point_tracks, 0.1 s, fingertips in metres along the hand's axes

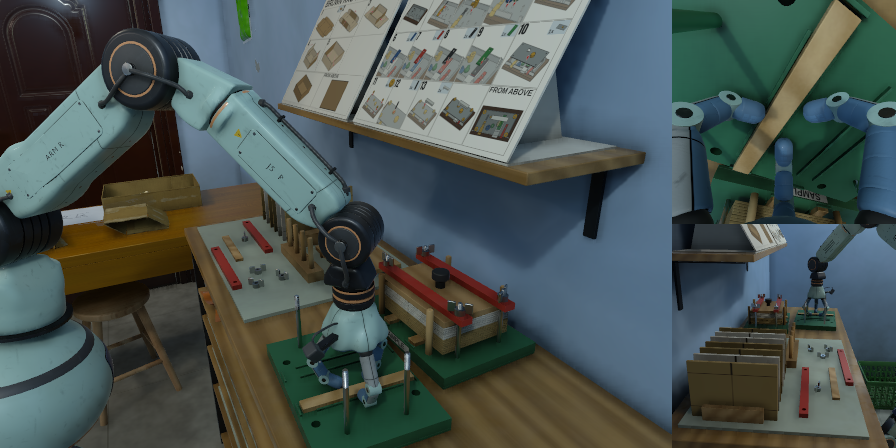R 31 248 723, 4 94 35, -36 -31 88, 39, tips 0 -27 132, 24 14 133, -24 14 133. Base. Camera 513, -4 -94 -35
0: (353.3, 318.0, 0.681)
1: (363.0, 398.9, 0.697)
2: (347.8, 375.2, 0.749)
3 thumb: (0.000, -0.027, 0.132)
4 index: (0.024, 0.014, 0.133)
5 middle: (-0.024, 0.014, 0.133)
base: (0.000, 0.000, 0.000)

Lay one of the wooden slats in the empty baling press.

0: (353.1, 306.3, 0.677)
1: (363.1, 388.6, 0.692)
2: (347.3, 364.2, 0.746)
3 thumb: (0.000, -0.032, 0.134)
4 index: (0.025, 0.014, 0.133)
5 middle: (-0.025, 0.014, 0.133)
